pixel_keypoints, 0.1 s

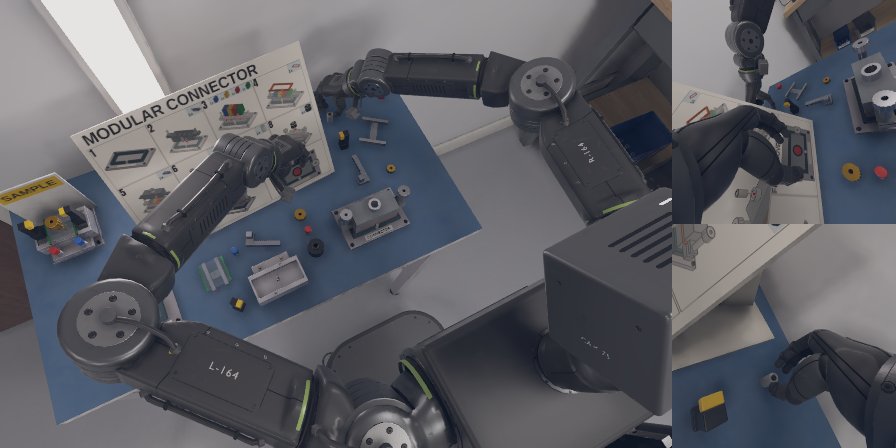R -13 -268 976, -4 35 94, -85 -51 16, 20, tips 13 23 104, 20 55 106, 5 56 105, -8 34 56, -18 33 50. L -88 -104 821, -4 35 94, -53 79 -32, 41, tips 13 -12 104, 20 -66 105, 6 -66 105, -8 -34 55, -18 -33 50. Base. Camera 1711, 4 -35 -94

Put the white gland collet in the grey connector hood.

R495283513499339512487329511t500502501i500496500m500497500r500500500l500499500 L451371500445440499464402501t500500500m500500500r500500500l500500500 B500500500
